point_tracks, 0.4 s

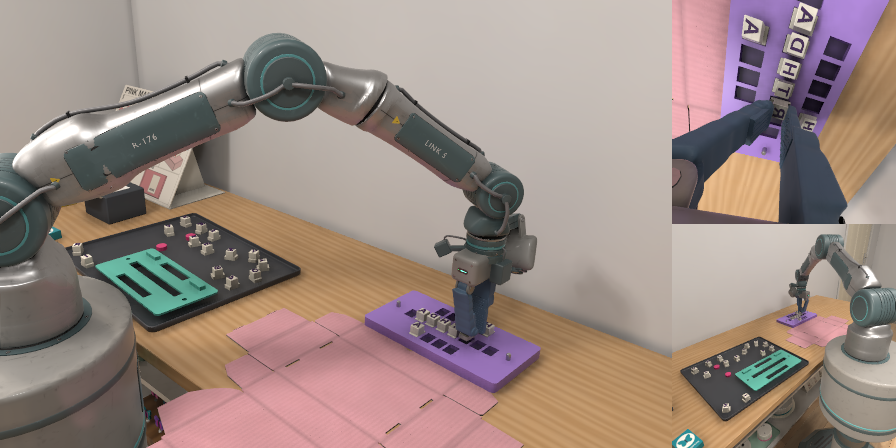R 240 175 1060, -2 93 38, 71 -25 66, 15. Base. Camera 1371, 2 -92 -38
0: (482.0, 261.7, 1.015)
1: (468.3, 328.0, 1.048)
2: (479.6, 320.7, 1.071)
base: (0.000, 0.000, 0.000)

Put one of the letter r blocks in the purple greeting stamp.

0: (480.6, 267.9, 1.019)
1: (469.6, 332.2, 1.057)
2: (476.1, 327.9, 1.071)
